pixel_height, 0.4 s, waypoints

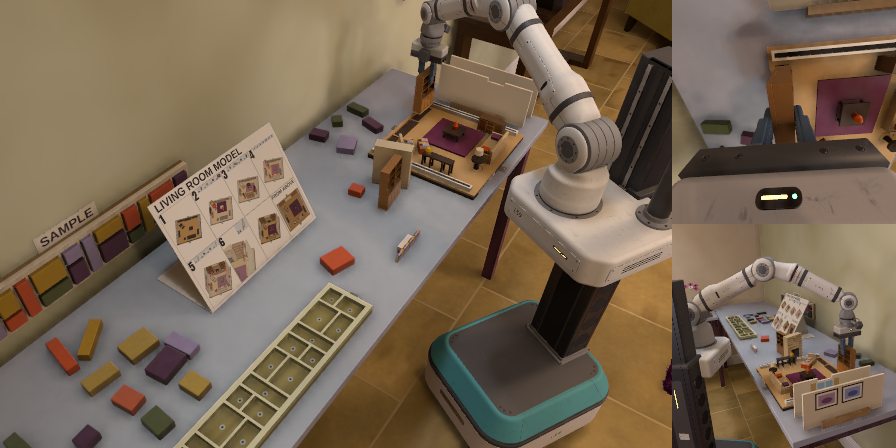R 313 964 1767, 0 100 -1, 83 -1 -56, 26. Base. Camera 1102, 1 68 73, 100 -1 0

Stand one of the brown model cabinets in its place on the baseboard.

R424081122500501500496 B501500500
